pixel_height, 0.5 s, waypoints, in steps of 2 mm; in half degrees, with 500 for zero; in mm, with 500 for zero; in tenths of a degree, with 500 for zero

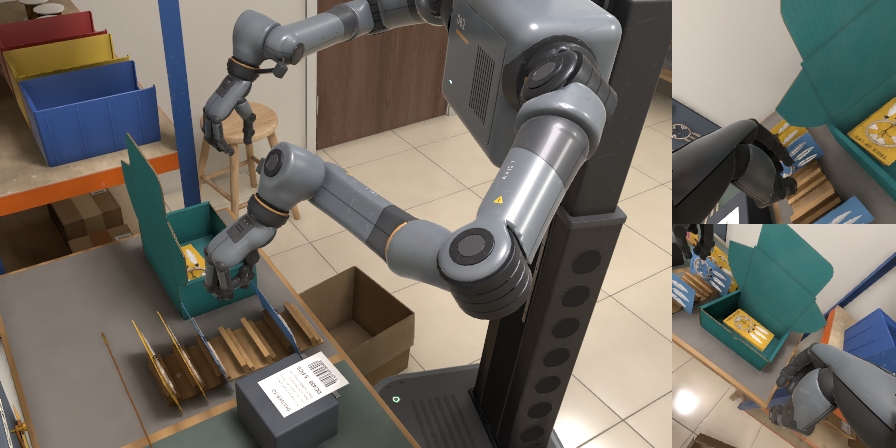R -181 698 1208, 18 98 11, -83 21 -51, 26, tips 17 26 124, 25 68 124, 6 68 124, -15 69 121. L -144 740 828, 3 100 2, 86 -4 51, 15, tips 17 -31 124, 25 -62 125, 6 -62 124, -13 -40 67. Base. Camera 1677, 2 60 80, 100 -3 0

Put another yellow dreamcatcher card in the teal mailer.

R236142490500500500501t500500500i500500500m500500500r500500500 L177318464500500499499t500500500i500500500m500500500r500500500
